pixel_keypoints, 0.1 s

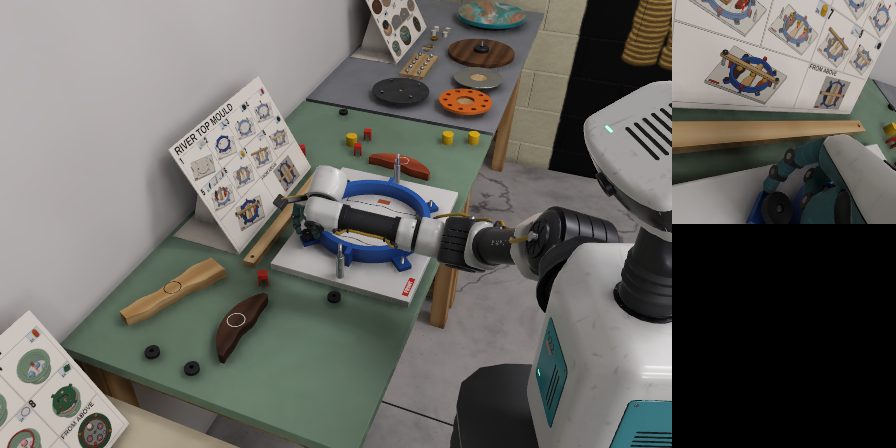R -68 19 1471, 1 79 61, -38 -56 73, 10, tips -1 29 124, 32 64 125, 6 45 69, -10 41 62, -22 40 56. Base. Camera 970, -1 -79 -61

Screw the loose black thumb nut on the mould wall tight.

R469449500472513502470507497t507512499i495488498m500500499r500500499l500500500 B500500500
